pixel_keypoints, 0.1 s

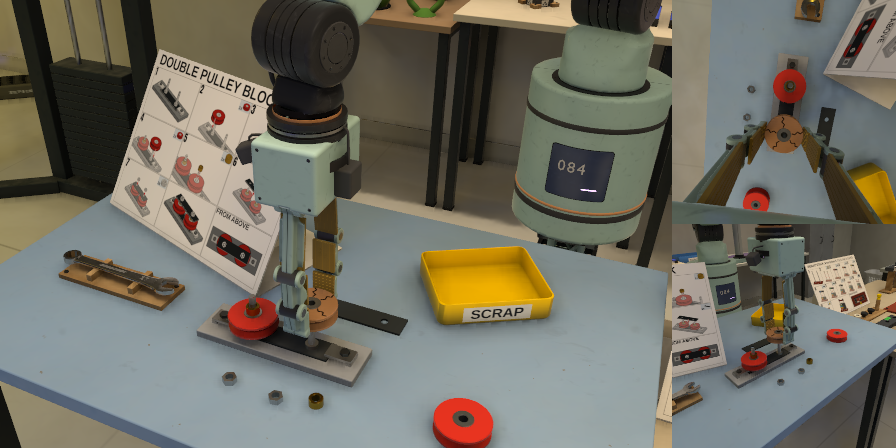R -32 99 887, 0 86 51, 42 -46 78, 68. Camera 635, 0 -86 -52

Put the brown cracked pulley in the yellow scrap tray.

R483466493467613497497564489
